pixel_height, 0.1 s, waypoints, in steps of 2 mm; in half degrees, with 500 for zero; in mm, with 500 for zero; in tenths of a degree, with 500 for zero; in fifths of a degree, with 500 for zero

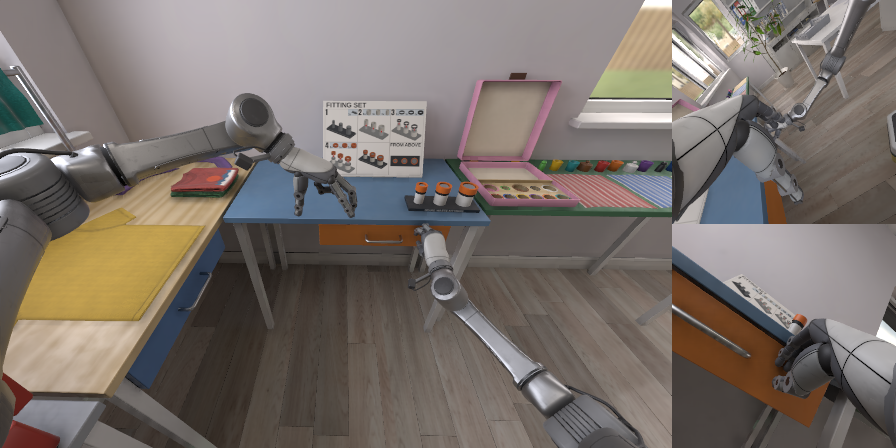R 284 562 634, 1 53 85, 0 -85 53, 16, tips 16 34 135, 25 66 136, 7 67 135, -10 44 71. L -28 323 455, 14 99 -1, -99 14 9, 104, tips 9 10 133, 26 -112 135, 7 -112 136, -11 -44 72. Base. Head 0 38. Camera 1255, 0 62 79, 100 0 0

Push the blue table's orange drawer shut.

R418236346500500500502t500500500i500503500m499501501r500500499 L323210466t500500500i500500500m500500500r500500500 B499500500 E497502
